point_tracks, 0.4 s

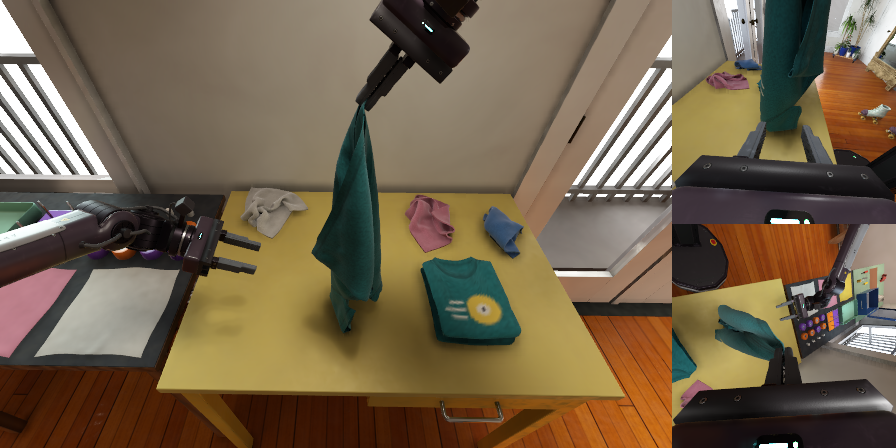R 43 -170 432, -57 57 59, -80 -53 -28, 2. L -173 69 664, 91 28 31, 2 71 -70, 50. Base. Head 0 45. Camera 1533, 0 -70 -71
0: (434.0, 11.4, 0.362)
1: (373.0, 101.8, 0.435)
2: (360.4, 91.5, 0.429)
10: (190.4, 240.9, 0.627)
11: (248.4, 269.9, 0.640)
12: (253.9, 243.3, 0.689)
base: (0.000, 0.000, 0.000)
head: (0.000, 0.786)

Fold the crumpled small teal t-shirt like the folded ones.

0: (434.1, 11.2, 0.362)
1: (373.1, 101.7, 0.435)
2: (360.3, 91.3, 0.429)
